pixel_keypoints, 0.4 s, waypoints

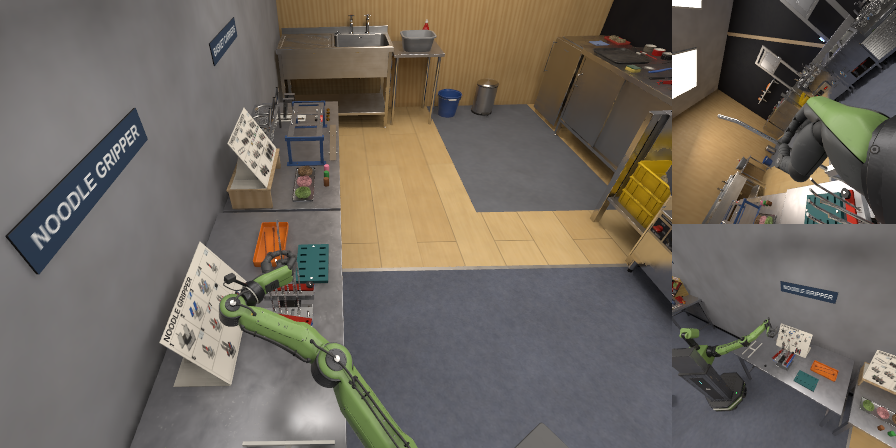R -157 79 1071, 1 -66 75, 100 -1 -2, 0, tips 18 38 107, 19 53 108, 7 45 64, -11 43 56. Base. Camera 1973, -2 -76 -65

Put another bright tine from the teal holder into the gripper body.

R445623567446575561453575561t501505498i501497498r500500500 B500500500
